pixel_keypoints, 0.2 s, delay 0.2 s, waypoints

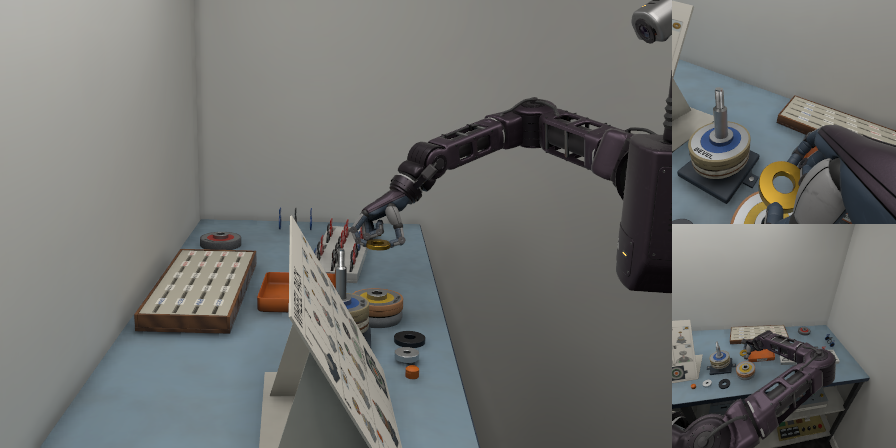R 78 45 1558, -1 98 -22, -100 -1 -1, 24, tips 13 14 91, 13 64 91, 5 38 53, -9 35 47, -18 35 43. Base. Camera 1492, 2 -96 -26

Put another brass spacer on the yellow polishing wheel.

R540488511548581511532581511t500507498i501491498m500500500r501499501l501499501 B500501500
